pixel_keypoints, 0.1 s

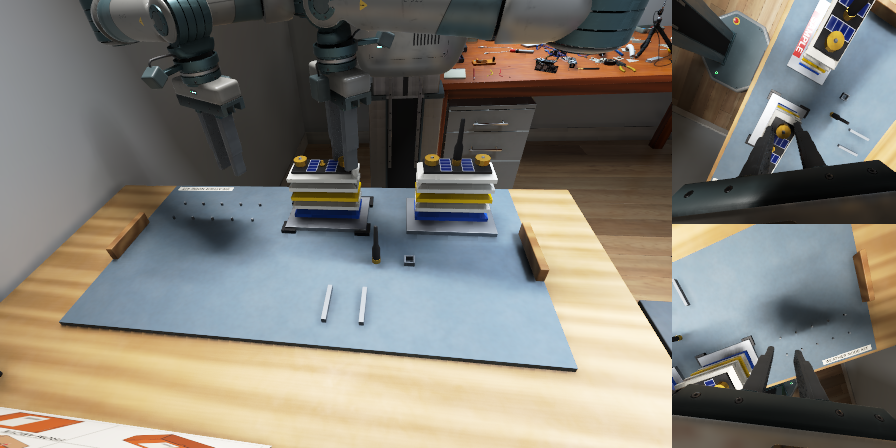R -207 -117 686, 9 76 64, -79 -34 51, 37. L 17 -125 661, 9 76 64, 47 53 -71, 37. Base. Camera 1344, -9 -76 -64

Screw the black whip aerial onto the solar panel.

R378322494 L502307501 B500500500
